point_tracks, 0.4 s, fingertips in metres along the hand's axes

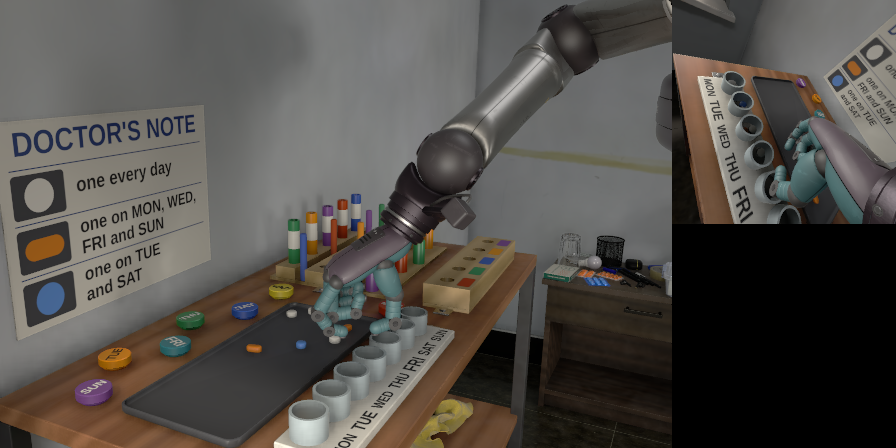R 27 137 775, 1 97 25, -98 6 -20, 14, tips 18 26 107, 17 68 107, 6 44 72, -10 41 63, -22 40 57. Base. Camera 362, 0 -97 -24
0: (357.8, 240.8, 0.745)
1: (371.3, 335.8, 0.778)
2: (343.4, 338.3, 0.771)
3 thumb: (0.018, 0.026, 0.107)
4 index: (0.017, 0.068, 0.107)
5 middle: (0.006, 0.044, 0.072)
6 ring: (-0.010, 0.041, 0.063)
7 little: (-0.022, 0.040, 0.057)
base: (0.000, 0.000, 0.000)

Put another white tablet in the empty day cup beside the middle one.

0: (336.6, 240.1, 0.811)
1: (348.1, 326.1, 0.849)
2: (325.6, 332.0, 0.831)
3 thumb: (0.018, 0.026, 0.106)
5 middle: (0.006, 0.044, 0.073)
6 ring: (-0.010, 0.040, 0.065)
7 little: (-0.022, 0.040, 0.059)
